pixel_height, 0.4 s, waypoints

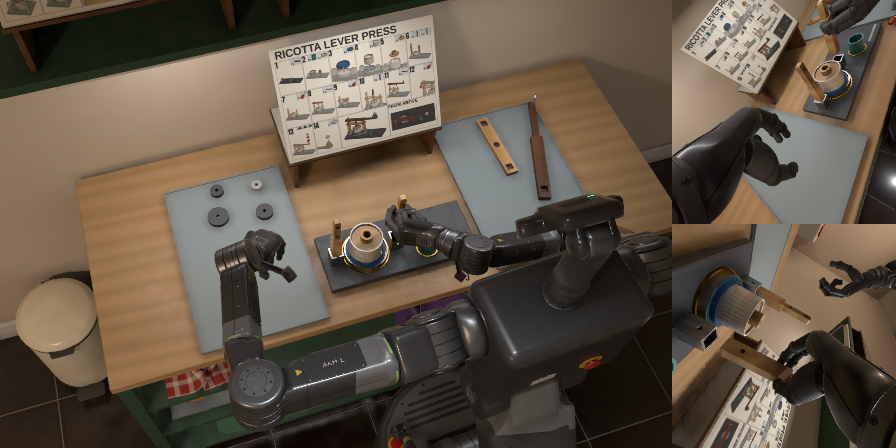R 172 1518 947, -28 22 93, -96 0 -29, 18, tips 15 31 124, 22 64 126, 5 63 125, -10 43 56, -22 42 51. L -131 1496 789, 0 100 0, -34 0 -94, 39, tips 15 -20 124, 24 -73 125, 6 -74 126, -10 -40 66, -22 -39 59. Base. Camera 1708, 1 86 51, 100 -1 0

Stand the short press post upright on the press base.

R400213180501499500485t503532486i498482494m500483493r500500500l500500500 L270264213t500500500i500501500m500501500r500500500l500500500 B500500500
